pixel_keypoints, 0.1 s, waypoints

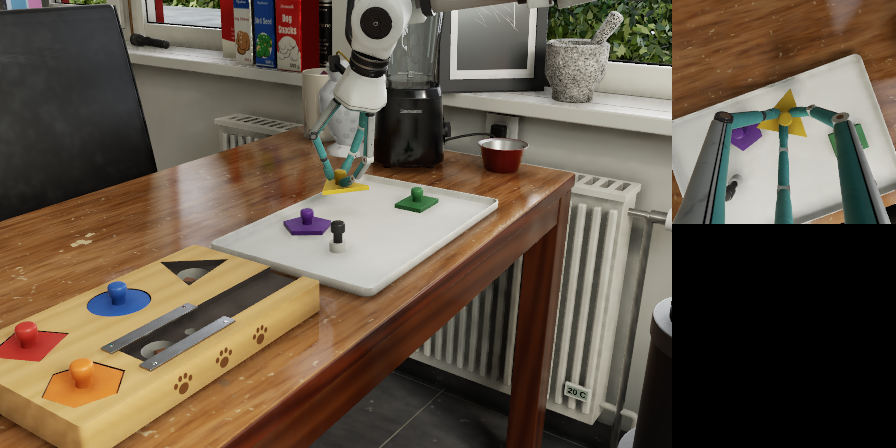R 5 -83 1234, -21 77 61, 98 13 18, 15, tips 0 -13 199, 13 8 199, -13 7 199. Base. Camera 430, 0 -94 -35

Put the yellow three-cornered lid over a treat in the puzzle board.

R508317473487409476499412473t500509497i484491494m515494495 B500500500
